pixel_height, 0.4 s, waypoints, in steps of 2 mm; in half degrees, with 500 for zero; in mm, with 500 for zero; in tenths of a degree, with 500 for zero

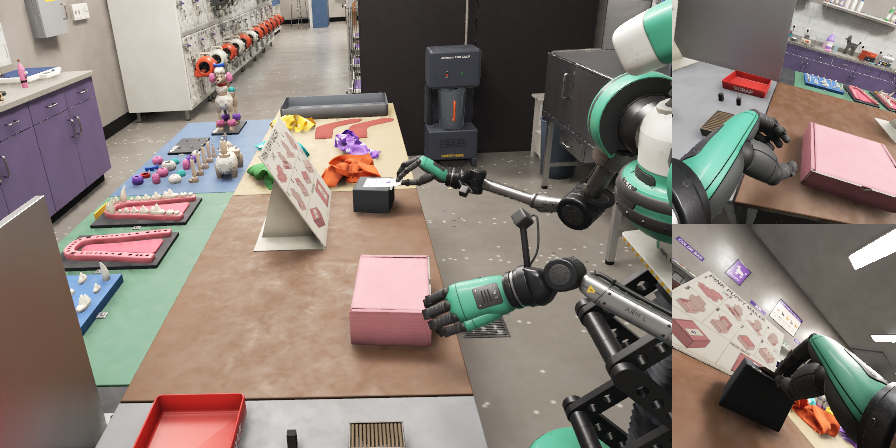R 164 588 1649, -87 46 20, -45 -89 11, 0, tips 15 41 124, 20 52 125, 4 53 124, -13 50 122, -27 50 110. L 156 539 862, -32 64 70, 92 4 38, 30, tips 15 -24 125, 21 -69 126, 4 -69 125, -13 -69 121, -27 -72 109. Base. Camera 1476, -2 40 92, 100 5 0

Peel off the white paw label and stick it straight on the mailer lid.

R406151492505496496501t502514495i500491496m500497498r501496498l500501500 L442303469500500500492t501497500i500503500m500502500r500502500l500503500 B500500500
